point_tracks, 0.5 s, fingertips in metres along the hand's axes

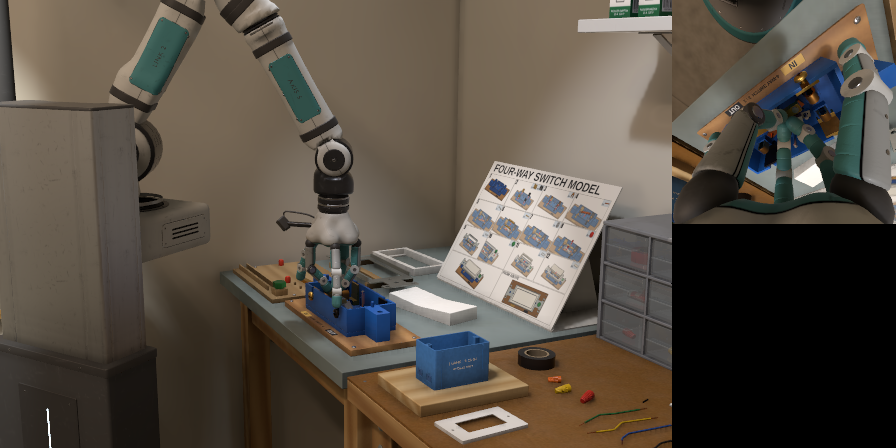R -8 120 1673, -2 97 23, 92 -8 40, 3, tips 0 -7 144, 89 -29 145, 6 9 145, -6 9 144, -91 -30 145. Base. Camera 521, -1 -98 -20
0: (332.0, 224.5, 1.646)
1: (325.4, 285.7, 1.669)
2: (336.3, 284.5, 1.678)
3 thumb: (0.000, -0.007, 0.144)
4 index: (0.089, -0.029, 0.145)
5 middle: (0.006, 0.009, 0.145)
6 ring: (-0.006, 0.009, 0.144)
7 little: (-0.091, -0.030, 0.145)
base: (0.000, 0.000, 0.000)

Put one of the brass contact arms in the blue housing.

0: (332.0, 224.9, 1.646)
1: (322.0, 286.5, 1.667)
2: (339.6, 284.5, 1.681)
3 thumb: (0.000, -0.017, 0.147)
4 index: (0.112, -0.036, 0.130)
5 middle: (0.010, 0.013, 0.147)
6 ring: (-0.009, 0.013, 0.146)
7 little: (-0.112, -0.037, 0.130)
